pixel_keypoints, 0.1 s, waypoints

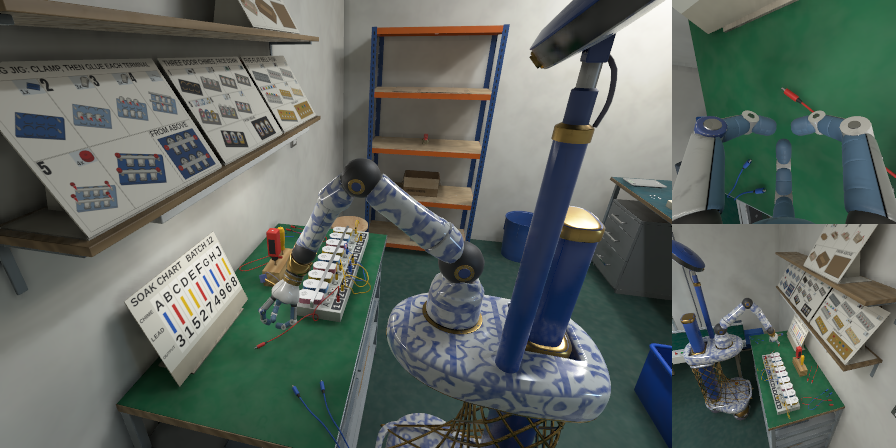R -197 311 1097, -41 91 9, 68 23 69, 20, tips 0 -18 133, 15 9 133, -16 9 133. Base. Camera 837, 0 -90 -43

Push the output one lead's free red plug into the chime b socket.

R447606507427657507437658507t500500500i500500500m500501501 B500500500
